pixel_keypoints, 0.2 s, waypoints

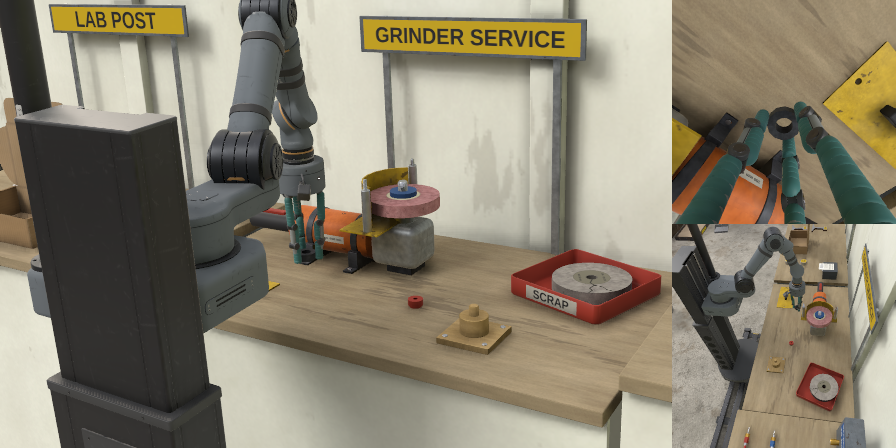R -61 59 1922, 7 94 34, -65 30 -70, 38. Camera 753, -6 -94 -33

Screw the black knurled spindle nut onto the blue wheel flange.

R462388482473467483460478482
